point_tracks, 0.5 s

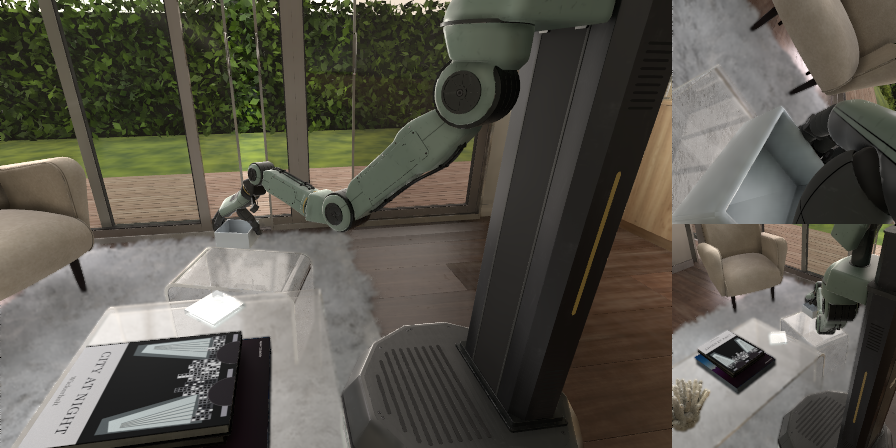R -335 23 1290, 6 72 69, -99 -2 12, 115, tips 20 -11 147, 27 132 145, 6 125 150, -16 125 145. Camera 1003, -1 -92 -40
0: (229.9, 203.5, 1.207)
1: (257.6, 230.2, 1.282)
2: (220.2, 229.2, 1.297)
3: (0.020, -0.011, 0.147)
4: (0.027, 0.132, 0.145)
5: (0.006, 0.125, 0.150)
6: (-0.016, 0.125, 0.145)

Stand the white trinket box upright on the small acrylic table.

0: (231.3, 215.8, 1.224)
1: (257.2, 241.4, 1.299)
2: (223.0, 240.4, 1.314)
3: (0.016, 0.005, 0.148)
4: (0.027, 0.111, 0.151)
5: (0.005, 0.110, 0.151)
6: (-0.016, 0.114, 0.147)
